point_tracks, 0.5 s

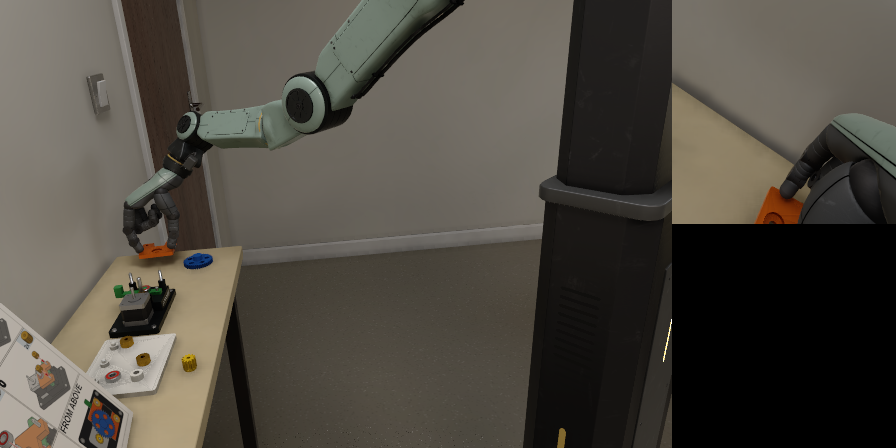R -396 42 1118, 8 97 22, -99 11 -13, 30, tips 19 21 149, 19 89 150, 8 53 77, -13 50 68. Base. Camera 1313, -6 -93 -36
0: (144.1, 187.9, 1.091)
1: (165.1, 240.9, 1.121)
2: (141.2, 243.6, 1.115)
3: (0.019, 0.021, 0.149)
4: (0.019, 0.089, 0.150)
5: (0.008, 0.053, 0.077)
6: (-0.013, 0.050, 0.068)
base: (0.000, 0.000, 0.000)

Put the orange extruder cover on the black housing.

0: (137.3, 182.6, 1.016)
1: (155.7, 240.1, 1.045)
2: (137.4, 241.9, 1.041)
3: (0.020, 0.035, 0.147)
4: (0.021, 0.076, 0.148)
5: (0.008, 0.054, 0.076)
6: (-0.014, 0.051, 0.067)
